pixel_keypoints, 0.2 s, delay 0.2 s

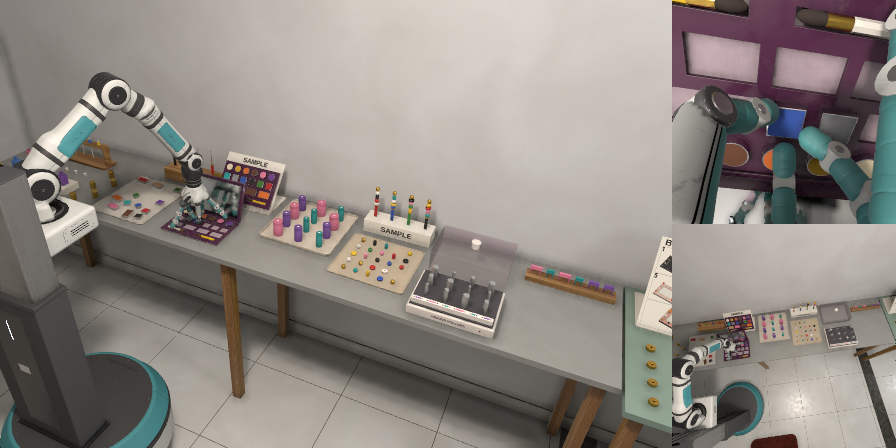R -545 -25 2161, -4 84 55, -37 -52 77, 23, tips 0 -20 146, 100 -32 140, 12 16 146, -12 16 146, -102 -33 138. Base. Camera 1219, 4 -84 -55

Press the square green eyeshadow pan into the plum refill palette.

R352438497356483494355472500t500493501i513495489m504506501r496506501l489496491 B500500500
